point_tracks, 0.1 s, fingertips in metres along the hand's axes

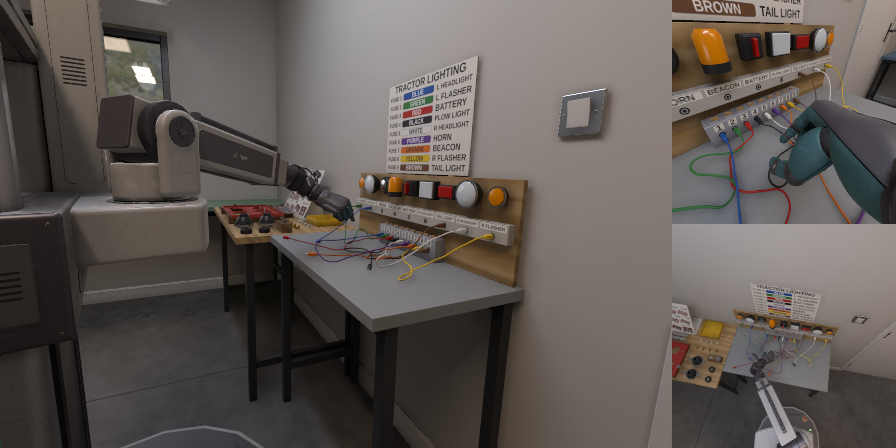R 40 -20 1181, 39 69 61, 82 5 -58, 10, tips 15 27 122, 15 68 123, 6 36 87, -8 31 78, -18 32 70. Base. Camera 1074, 2 -99 -17
0: (332.8, 192.0, 1.107)
1: (342.7, 217.1, 1.189)
2: (349.9, 217.4, 1.172)
3 thumb: (0.015, 0.027, 0.122)
4 index: (0.015, 0.068, 0.123)
5 middle: (0.006, 0.036, 0.087)
6 ring: (-0.008, 0.031, 0.078)
7 little: (-0.018, 0.032, 0.070)
base: (0.000, 0.000, 0.000)

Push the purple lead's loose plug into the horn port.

0: (321.5, 195.2, 1.132)
1: (329.8, 219.6, 1.217)
2: (337.1, 219.7, 1.203)
3 thumb: (0.016, 0.027, 0.122)
5 middle: (0.006, 0.036, 0.086)
6 ring: (-0.008, 0.031, 0.077)
7 little: (-0.018, 0.032, 0.071)
